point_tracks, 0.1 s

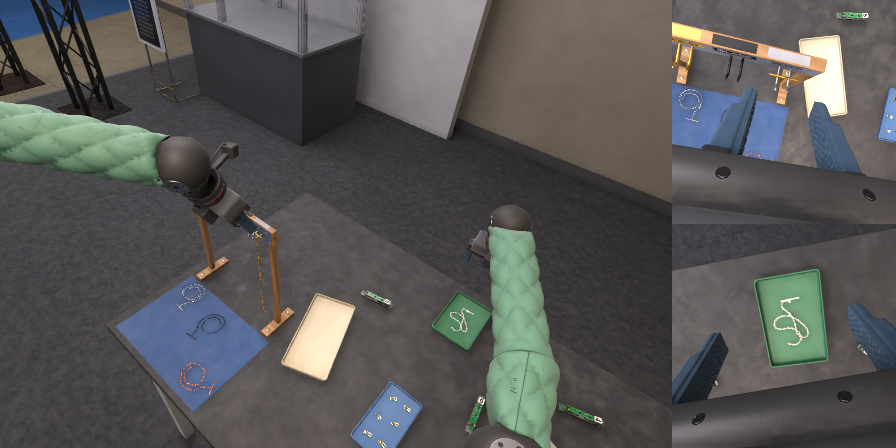R 397 121 1032, 9 57 82, 80 44 -40, 106. L -194 -7 809, 24 42 88, 77 47 -43, 46. Camera 962, 7 -73 -68
0: (498.5, 245.3, 0.934)
1: (464.6, 258.0, 1.057)
2: (510.7, 281.5, 1.007)
10: (209.8, 191.0, 0.703)
11: (251.0, 227.3, 0.794)
12: (229.4, 212.1, 0.823)

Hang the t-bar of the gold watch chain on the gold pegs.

0: (498.5, 245.3, 0.934)
1: (464.7, 258.0, 1.057)
2: (510.7, 281.5, 1.007)
10: (213.8, 195.9, 0.717)
11: (253.9, 231.0, 0.808)
12: (232.6, 216.0, 0.836)
